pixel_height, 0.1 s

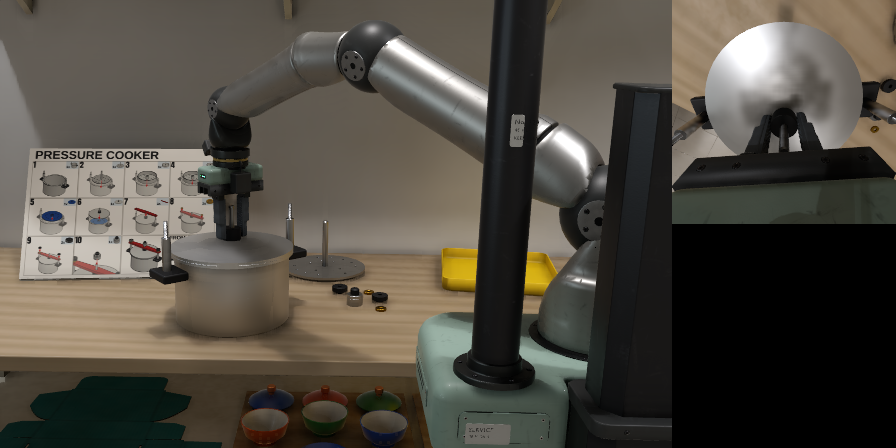R -185 330 1312, 0 100 0, 78 0 63, 33. Base. Camera 498, 0 23 97, 100 -2 0

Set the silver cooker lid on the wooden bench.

R231222182500500500490 B500500500
